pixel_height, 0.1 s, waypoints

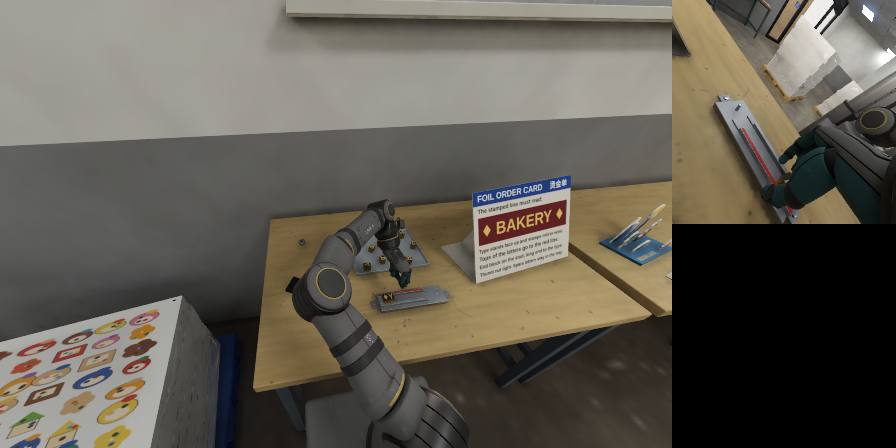R 187 558 421, 2 100 2, 43 1 -90, 20, tips 12 17 105, 13 62 106, 5 36 62. Base. Camera 625, 0 63 78, 100 0 0

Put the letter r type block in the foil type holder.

R403265068503444496501t500499500i500500500m500500500
